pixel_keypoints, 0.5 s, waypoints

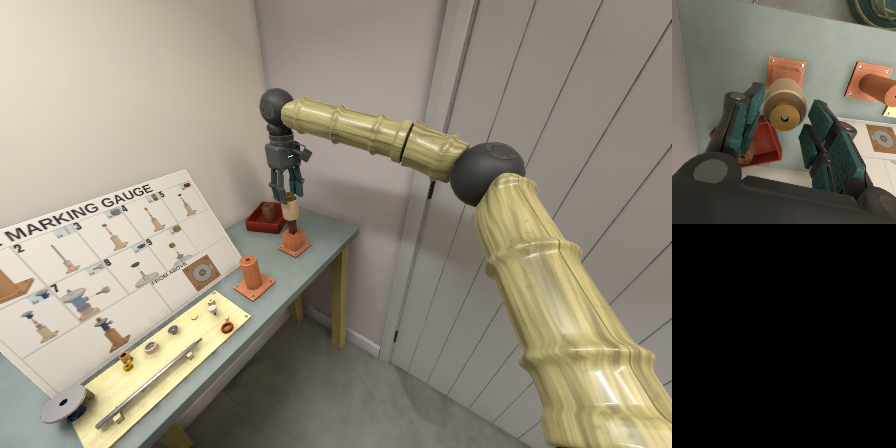R -143 -93 721, 0 82 57, -66 43 -62, 50. Base. Camera 536, 0 -83 -56

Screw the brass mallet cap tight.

R447392496455449480447454514 B500500500
